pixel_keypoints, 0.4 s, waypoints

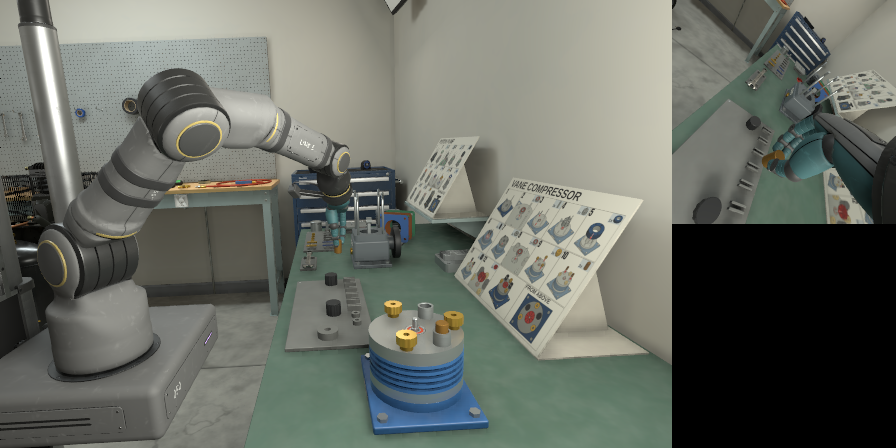R 4 37 880, 4 98 20, 20 -20 96, 10, tips 13 27 105, 19 50 105, 5 50 105. Base. Camera 368, -4 -98 -20

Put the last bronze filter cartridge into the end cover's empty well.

R546455298546552306546549301t500510497i499497499m500495498 B500500500
